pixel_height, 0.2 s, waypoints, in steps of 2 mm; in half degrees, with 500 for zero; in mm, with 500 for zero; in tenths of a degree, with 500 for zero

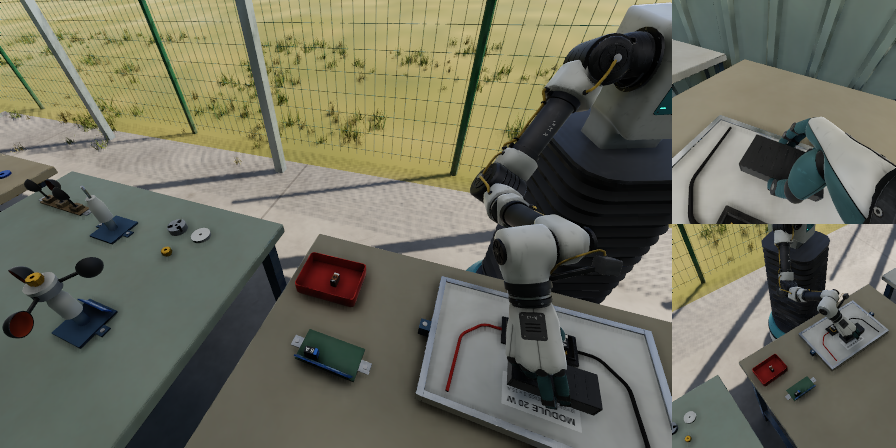R 322 558 204, 42 89 -18, -39 0 -92, 50, tips 15 14 124, 23 79 125, 6 79 125, -10 43 56, -22 42 51. Base. Camera 1442, -5 68 73, 100 7 0

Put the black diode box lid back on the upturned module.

R555372442500500500485t502533492i500483497m500483496r500500500l501499501 B500500500
